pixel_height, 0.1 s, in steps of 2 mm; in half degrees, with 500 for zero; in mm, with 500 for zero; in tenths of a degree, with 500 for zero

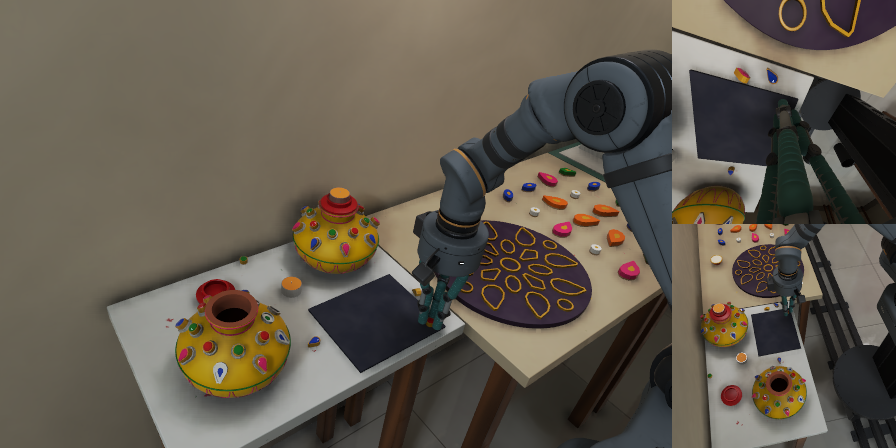R 215 641 618, 0 100 0, 100 0 8, 15. Base. Camera 1426, 4 59 81, 100 -7 0

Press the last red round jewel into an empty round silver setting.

R431316392500500500485 B500500500
